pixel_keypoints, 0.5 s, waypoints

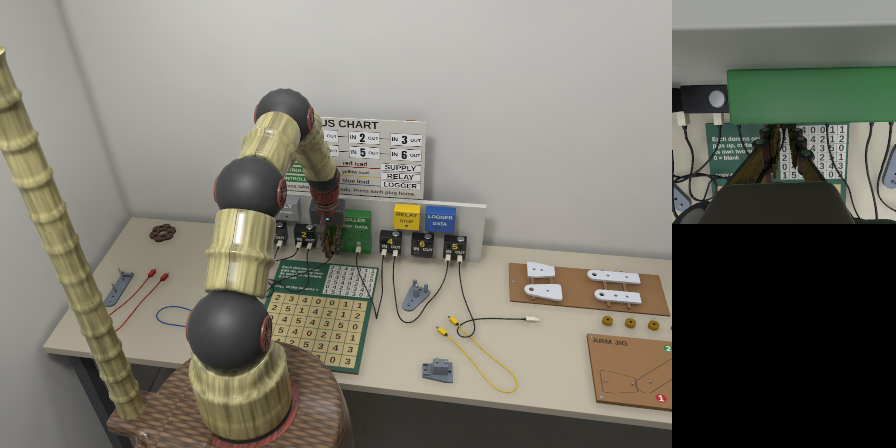R -10 69 1808, 8 68 73, 99 6 -16, 12. Base. Camera 1264, -5 -77 -63

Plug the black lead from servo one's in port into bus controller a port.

R493487506493529505500530506 B500500500
